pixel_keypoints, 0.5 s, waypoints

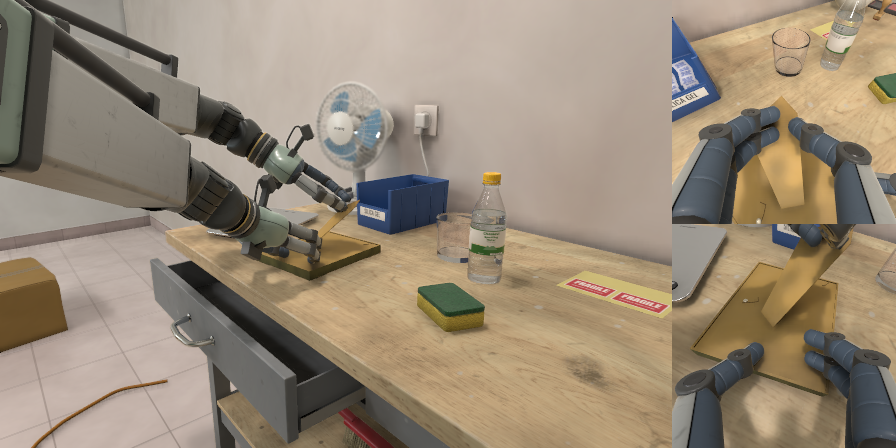R -66 47 761, 43 36 83, 89 -4 -45, 39, tips 0 -29 145, 12 27 147, -12 28 146. L 5 -39 812, 82 55 13, -3 27 -96, 8, tips 0 13 146, 12 -12 147, -12 -12 147. Camera 399, -1 -96 -27

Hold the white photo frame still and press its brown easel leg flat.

R419503501444542502476540499t500499501i500500500m500500501 L463449521518508518518500523t500500500i500500500m500499500
